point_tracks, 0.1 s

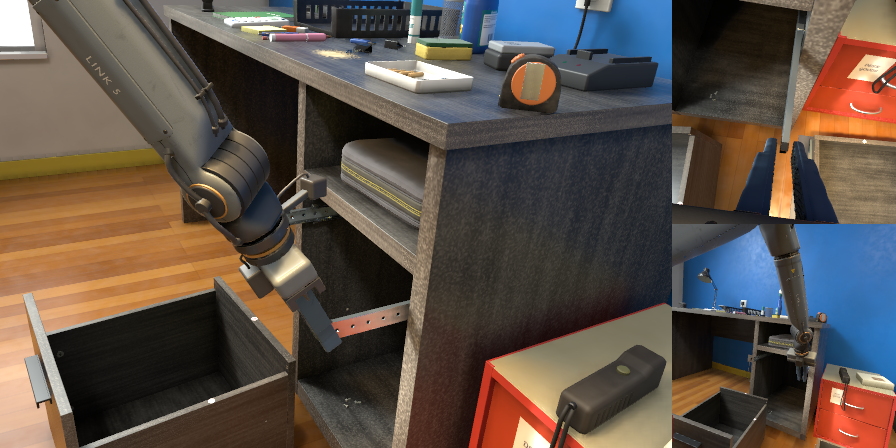R -14 147 768, 38 73 58, 46 40 -80, 18. Camera 927, 5 -91 -42
0: (286.0, 272.5, 0.699)
1: (318.1, 325.7, 0.783)
2: (330.5, 341.1, 0.753)

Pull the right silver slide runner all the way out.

0: (283.1, 272.0, 0.695)
1: (310.8, 319.7, 0.791)
2: (332.4, 346.9, 0.739)
